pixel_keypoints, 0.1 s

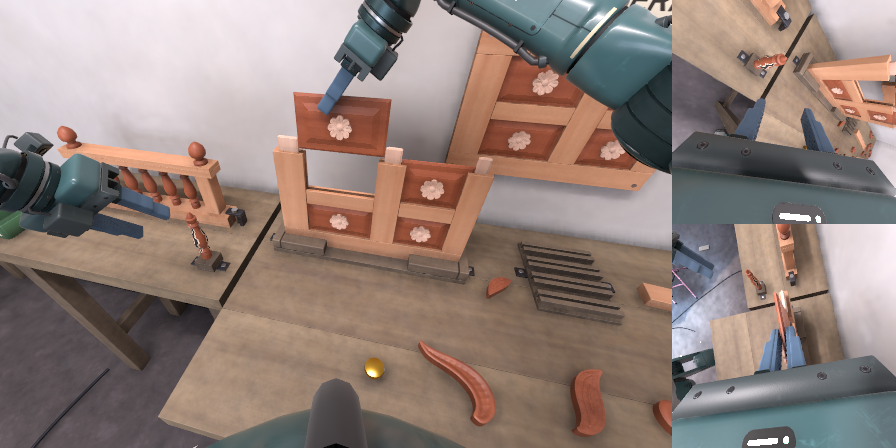R -13 -190 461, -54 55 63, 22 -64 74, 8. L -287 -4 447, 44 30 85, 84 -47 -27, 51. Base. Head 0 42. Camera 499, 0 -74 -67

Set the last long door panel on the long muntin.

R539211503490324510492317496 L212448500 B500500500 E500499
